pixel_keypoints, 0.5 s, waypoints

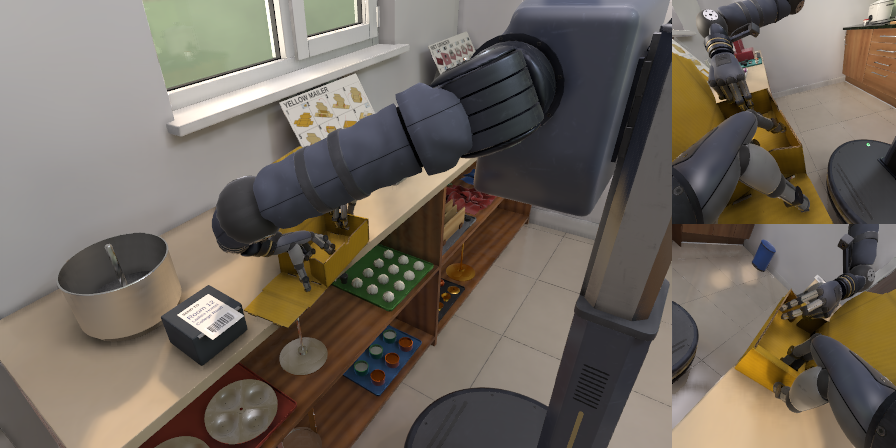R 28 -1 1171, 4 89 46, -50 41 -76, 6, tips 15 37 123, 23 58 124, 6 56 124, -10 44 57, -22 41 51. L -35 103 1013, 57 75 33, -53 64 -56, 96, tips 15 12 123, 23 -98 127, 6 -106 125, -10 -41 67, -23 -38 60. Base. Camera 1433, -8 -85 -52

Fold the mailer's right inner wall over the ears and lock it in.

R508438503511498500508502506t501509497i500498500m500493497r500499500l501500500 L456511500471596502499544501t500500500i505487495m500500499r500501500l498500501 B500500500
